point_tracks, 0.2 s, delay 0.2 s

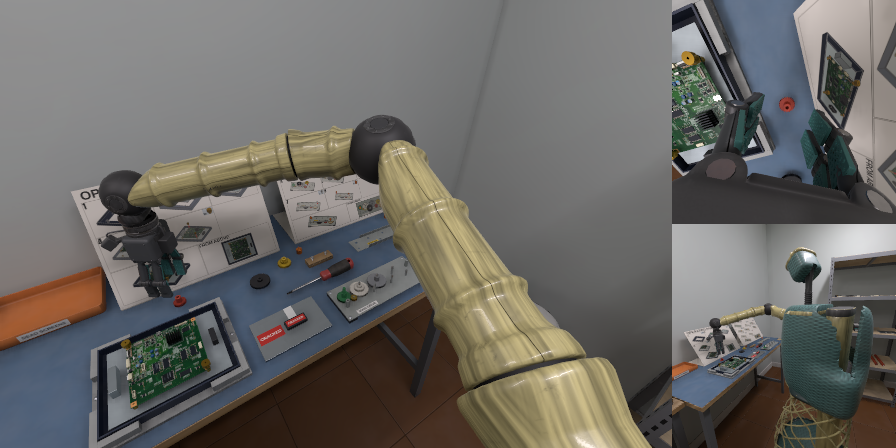R -395 130 707, 0 82 58, 3 -58 82, 61. Base. Head -20 35. Camera 606, 0 -81 -58
0: (147.7, 238.1, 0.638)
1: (157.6, 291.6, 0.674)
2: (174.3, 266.5, 0.740)
base: (0.000, 0.000, 0.000)
head: (-0.341, 0.619)

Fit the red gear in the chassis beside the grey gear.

0: (151.1, 246.7, 0.651)
1: (160.5, 298.6, 0.687)
2: (176.7, 273.3, 0.753)
